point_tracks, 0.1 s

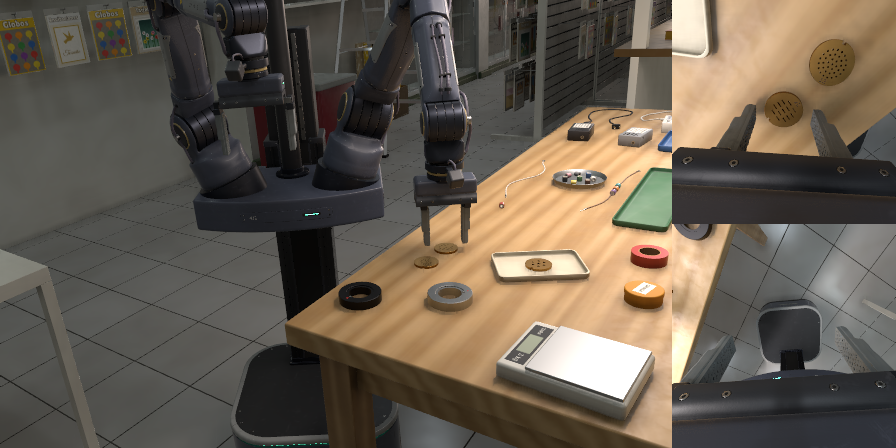R -138 -142 1094, 8 93 37, -100 7 6, 110. L 210 25 1164, 8 93 37, -100 7 6, 60. Camera 495, -9 -93 -37
0: (249.0, 76.5, 1.050)
1: (294.0, 141.5, 1.090)
2: (222.6, 146.9, 1.098)
10: (443.5, 176.3, 1.120)
11: (423.6, 237.5, 1.166)
12: (465.7, 234.8, 1.161)

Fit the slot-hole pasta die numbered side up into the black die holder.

0: (249.0, 76.5, 1.050)
1: (294.0, 141.4, 1.090)
2: (222.6, 146.9, 1.098)
10: (443.9, 181.3, 1.124)
11: (424.1, 242.1, 1.170)
12: (466.1, 239.4, 1.165)
